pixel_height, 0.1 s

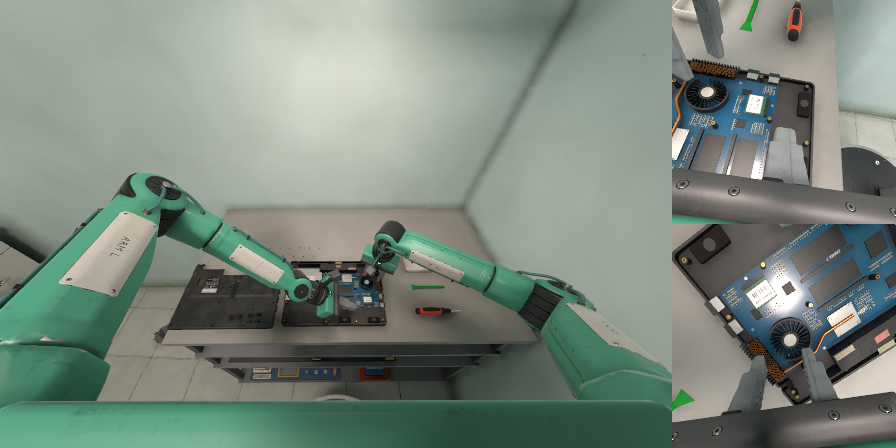R 128 689 416, -12 99 0, -91 -11 40, 38. L 48 698 307, 75 66 1, 1 0 -100, 0. Base. Head 0 46. Camera 759, 0 72 69, 100 0 0

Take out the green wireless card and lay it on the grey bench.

R369287067502466490500 L350305061500500500500 B500500500
